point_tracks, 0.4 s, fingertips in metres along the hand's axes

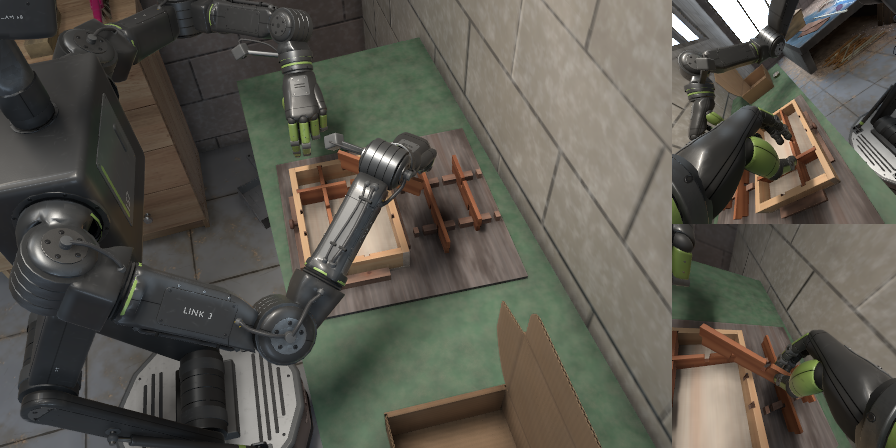R 124 -92 1175, 7 45 89, 47 -80 37, 2, tips 15 37 124, 24 54 125, 6 54 125, -11 42 56, -22 42 51. L -70 -157 1234, 7 74 67, -16 -66 74, 25, tips 15 -27 124, 24 -67 125, 6 -67 125, -10 -40 66, -21 -39 60. Base. Camera 1021, -10 -62 -78
0: (402.5, 136.8, 1.069)
1: (398.4, 178.2, 1.171)
2: (403.4, 169.2, 1.179)
3 thumb: (0.015, 0.037, 0.124)
4 index: (0.024, 0.054, 0.125)
5 middle: (0.006, 0.054, 0.125)
6 ring: (-0.011, 0.042, 0.056)
7 little: (-0.022, 0.042, 0.051)
10: (292.5, 89.9, 1.153)
11: (298.1, 137.1, 1.250)
12: (300.7, 150.1, 1.217)
13 thumb: (0.015, -0.027, 0.124)
14 index: (0.024, -0.067, 0.125)
15 middle: (0.006, -0.067, 0.125)
16 ring: (-0.010, -0.040, 0.066)
17 little: (-0.021, -0.039, 0.060)
base: (0.000, 0.000, 0.000)

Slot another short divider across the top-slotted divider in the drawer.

0: (377.0, 133.9, 1.090)
1: (375.0, 176.8, 1.190)
2: (374.9, 168.1, 1.200)
3 thumb: (0.018, 0.061, 0.114)
4 index: (0.021, 0.043, 0.121)
5 middle: (0.005, 0.043, 0.119)
6 ring: (-0.010, 0.042, 0.056)
7 little: (-0.021, 0.041, 0.052)
10: (296.4, 111.1, 1.114)
11: (302.4, 158.0, 1.212)
12: (305.3, 172.2, 1.178)
13 thumb: (0.015, -0.026, 0.125)
16 ring: (-0.010, -0.041, 0.066)
17 little: (-0.022, -0.039, 0.059)
